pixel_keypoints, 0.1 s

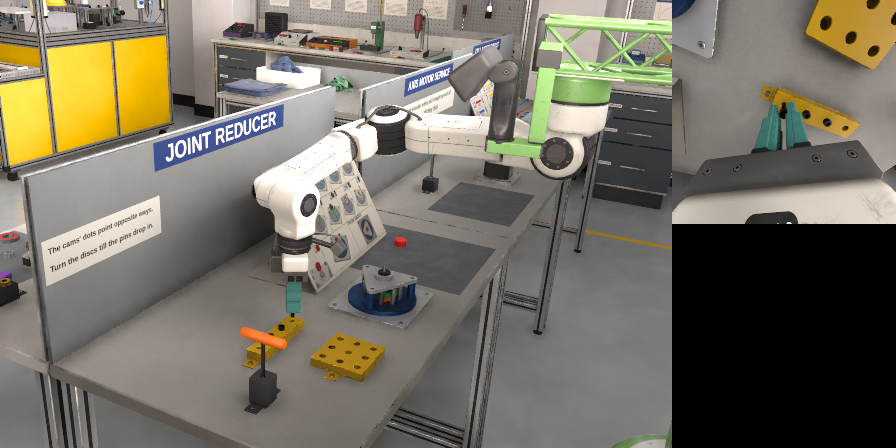R -87 163 1384, -4 93 37, 11 37 -92, 12. Base. Camera 1570, 4 -93 -36

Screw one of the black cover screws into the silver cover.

R468514499465592495467600503 B500500500
